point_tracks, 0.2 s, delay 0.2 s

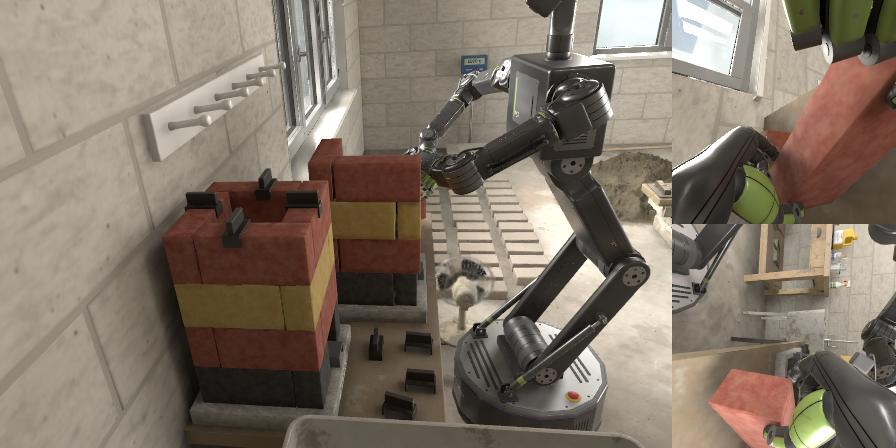R 281 -104 1740, -58 82 1, 48 35 -81, 31, tips 16 16 125, 16 79 126, 6 45 63, -10 43 56, -22 42 51. L 152 -55 1680, -34 92 20, 49 35 -80, 31, tips 15 -14 125, 14 -78 125, 6 -43 66, -9 -40 58, -21 -39 53. Base. Camera 813, -7 -89 -44
0: (435.9, 165.1, 1.739)
1: (411.5, 191.0, 1.761)
2: (420.4, 195.5, 1.720)
3: (0.016, 0.016, 0.125)
4: (0.016, 0.079, 0.126)
5: (0.006, 0.045, 0.063)
6: (-0.010, 0.043, 0.056)
7: (-0.022, 0.042, 0.051)
10: (393.2, 172.9, 1.656)
11: (384.7, 209.0, 1.659)
12: (376.1, 204.0, 1.700)
13: (0.015, -0.014, 0.125)
14: (0.014, -0.078, 0.125)
15: (0.006, -0.043, 0.066)
16: (-0.009, -0.040, 0.058)
17: (-0.021, -0.039, 0.053)
base: (0.000, 0.000, 0.000)

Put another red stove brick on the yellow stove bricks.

0: (436.2, 161.4, 1.733)
1: (412.8, 188.1, 1.749)
2: (419.2, 191.2, 1.719)
3: (0.014, 0.047, 0.117)
4: (0.018, 0.050, 0.118)
5: (0.006, 0.044, 0.063)
7: (-0.021, 0.041, 0.052)
10: (393.7, 167.3, 1.649)
11: (383.8, 202.9, 1.659)
12: (377.7, 199.5, 1.687)
13: (0.017, -0.046, 0.117)
14: (0.018, -0.047, 0.117)
15: (0.007, -0.044, 0.063)
16: (-0.010, -0.041, 0.057)
17: (-0.021, -0.040, 0.052)
